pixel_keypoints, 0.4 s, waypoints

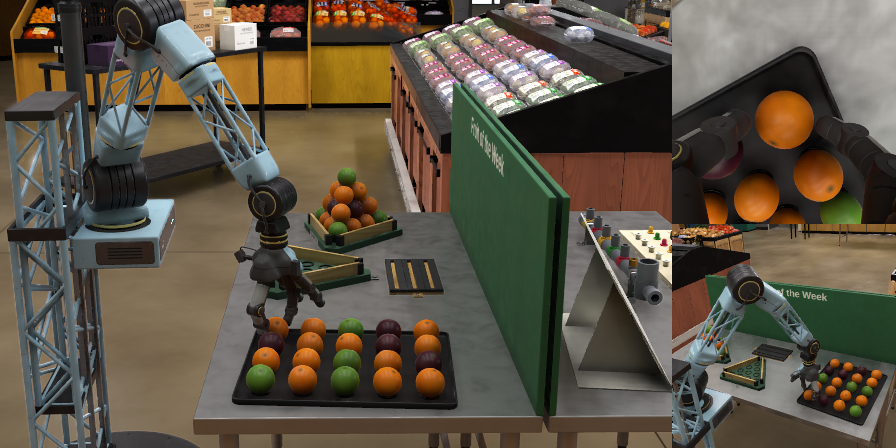R -131 214 2086, 1 96 28, 56 -24 79, 60, tips 0 -43 176, 30 125 157, 0 40 178, -30 125 157. Base. Camera 845, -1 -96 -28

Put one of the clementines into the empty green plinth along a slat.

R438573501431657505447644497t500508500i500500500m500499500r500500500 B500500500
